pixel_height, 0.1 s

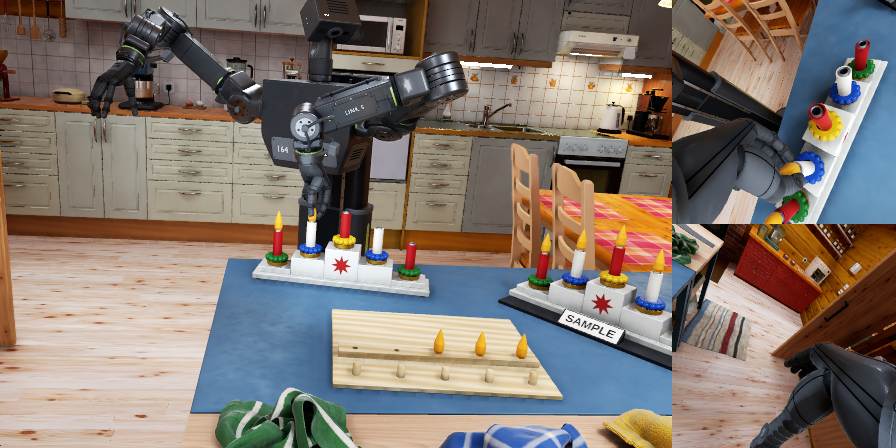R -482 144 1354, 0 100 0, -42 0 -91, 81, tips 13 -10 103, 18 89 104, 3 90 105, -11 90 102, -24 88 86. L -30 326 1269, -18 93 -32, -47 -37 -80, 17, tips 19 -25 104, 19 -54 105, 4 -54 105, -9 -36 47, -18 -35 43. Base. Camera 480, 2 26 96, 100 -7 0

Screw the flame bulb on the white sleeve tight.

R118112336 L312212154500500500510t495506500i500495500m500495500r500501501l500500502 B500500500
